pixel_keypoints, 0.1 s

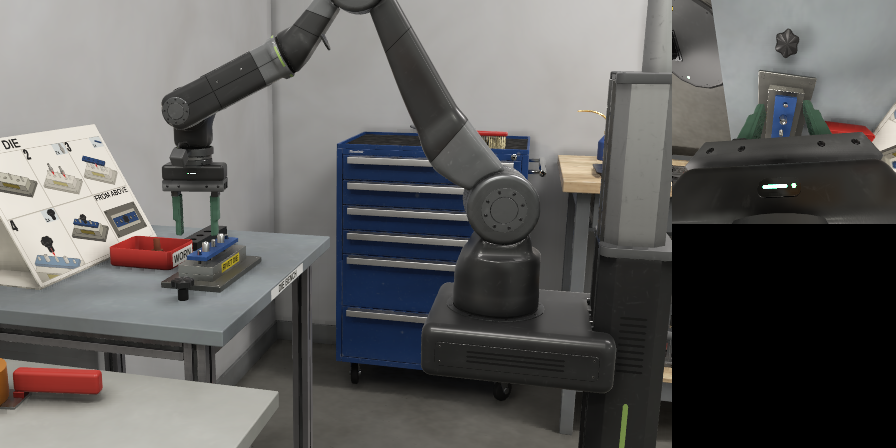R -257 8 1396, 0 97 22, -100 -1 3, 54. Base. Camera 428, 0 -98 -22

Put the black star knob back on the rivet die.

R349418466372517470331518462 B500500500
